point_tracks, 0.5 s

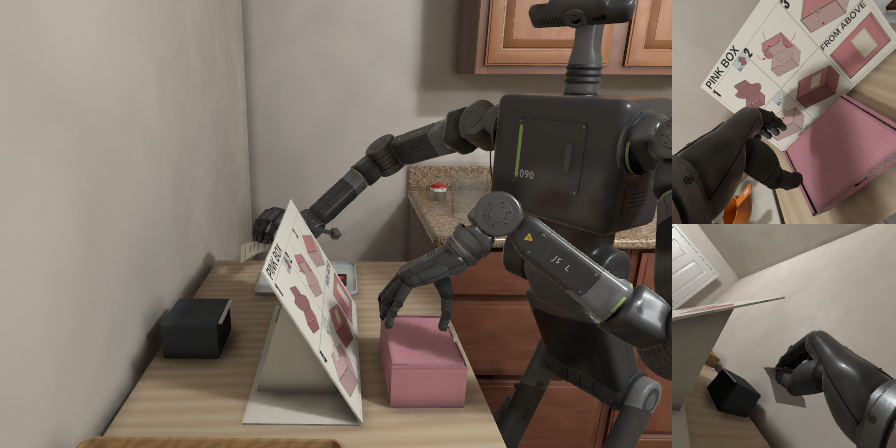R -165 42 1191, -47 60 -65, -12 -77 -62, 0, tips 15 43 123, 21 54 125, 3 53 125, -13 49 121, -27 51 110. L 135 160 834, -7 97 22, 99 10 -14, 73, tips 15 -3 124, 21 -91 126, 4 -90 126, -12 -91 122, -28 -92 108. Base. Camera 540, 0 -96 -29
0: (292.0, 211.2, 1.269)
1: (266.7, 243.5, 1.197)
2: (265.0, 237.2, 1.184)
3: (0.015, 0.043, 0.123)
4: (0.021, 0.054, 0.125)
5: (0.003, 0.053, 0.125)
6: (-0.013, 0.049, 0.121)
7: (-0.027, 0.051, 0.110)
10: (423.4, 249.9, 0.807)
11: (443.5, 322.4, 0.828)
12: (387.8, 315.2, 0.840)
13: (0.015, -0.003, 0.124)
14: (0.021, -0.091, 0.126)
15: (0.004, -0.090, 0.126)
16: (-0.012, -0.091, 0.122)
17: (-0.028, -0.092, 0.108)
base: (0.000, 0.000, 0.000)

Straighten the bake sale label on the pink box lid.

0: (337.3, 202.4, 1.302)
1: (316.9, 232.8, 1.226)
2: (314.8, 226.3, 1.215)
3: (0.016, 0.053, 0.120)
4: (0.020, 0.047, 0.122)
5: (0.004, 0.048, 0.122)
6: (-0.013, 0.049, 0.120)
10: (423.2, 250.5, 0.796)
11: (443.9, 327.8, 0.798)
12: (391.6, 314.0, 0.844)
13: (0.015, -0.004, 0.124)
15: (0.004, -0.090, 0.125)
17: (-0.028, -0.093, 0.108)
